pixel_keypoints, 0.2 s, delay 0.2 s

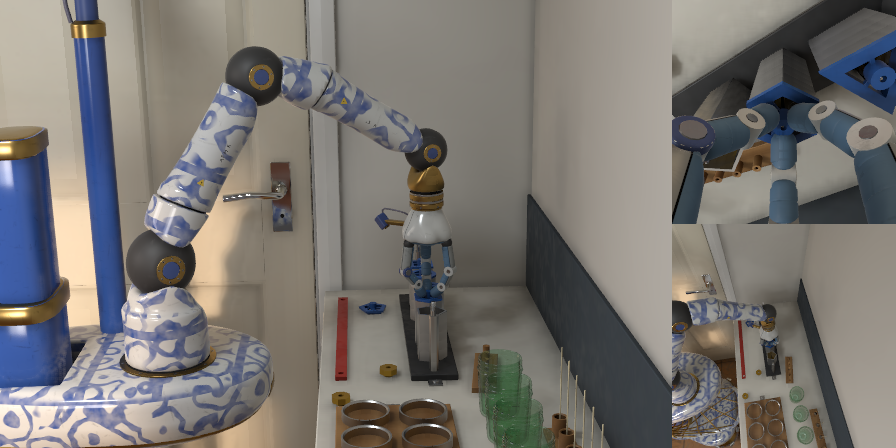R 164 115 1884, 4 97 26, 87 -15 46, 9, tips 0 -12 146, 10 5 147, -12 7 147. Base. Camera 720, -3 -97 -26

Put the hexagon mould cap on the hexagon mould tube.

R589497500584596501596592499t500499500i501500500m499500500 B500500500
